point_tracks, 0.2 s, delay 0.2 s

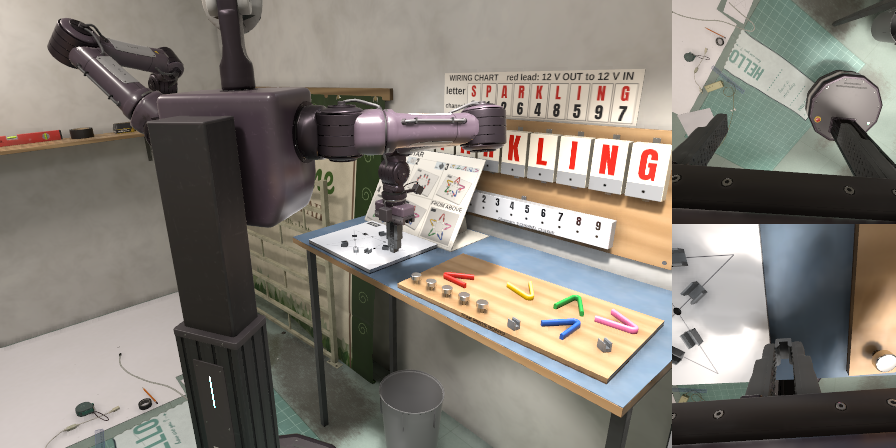R 167 55 1289, 5 94 33, 61 23 -75, 15. L -516 -229 1445, 5 94 33, 91 9 -40, 110. Base. Camera 571, -5 -94 -33
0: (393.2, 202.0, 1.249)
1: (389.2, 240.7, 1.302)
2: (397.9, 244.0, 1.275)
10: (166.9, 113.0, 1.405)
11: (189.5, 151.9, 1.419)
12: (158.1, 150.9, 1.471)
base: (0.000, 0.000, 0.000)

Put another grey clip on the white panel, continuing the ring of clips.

0: (370.1, 195.1, 1.326)
1: (369.3, 232.4, 1.374)
2: (373.1, 234.2, 1.357)
10: (166.9, 113.0, 1.405)
11: (189.5, 152.0, 1.419)
12: (158.0, 150.9, 1.471)
